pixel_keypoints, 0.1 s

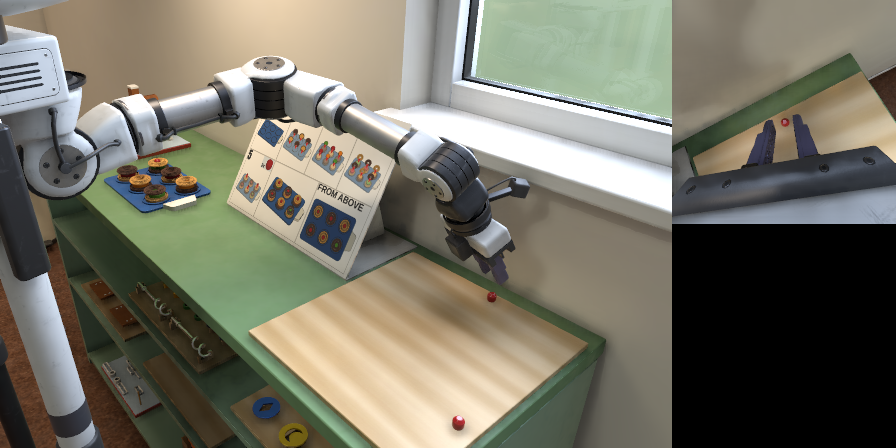R 257 76 906, 45 66 60, 43 43 -79, 25. Camera 560, 0 -89 -46

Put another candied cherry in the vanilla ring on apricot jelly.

R636494509649556507667576508
